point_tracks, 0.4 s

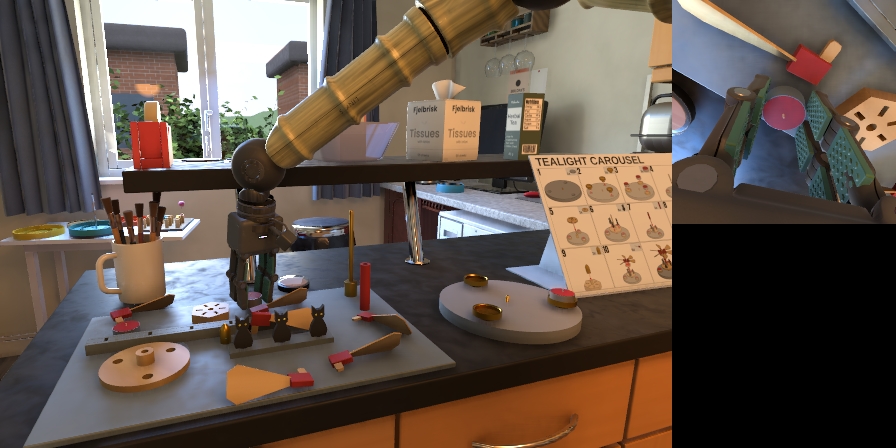R -152 121 761, -12 93 34, -78 12 -61, 35. Base. Camera 311, 0 -98 -21
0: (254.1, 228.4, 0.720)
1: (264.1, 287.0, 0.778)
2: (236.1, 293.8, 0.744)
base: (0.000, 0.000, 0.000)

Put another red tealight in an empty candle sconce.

0: (254.0, 222.5, 0.717)
1: (261.7, 282.3, 0.772)
2: (238.5, 287.8, 0.744)
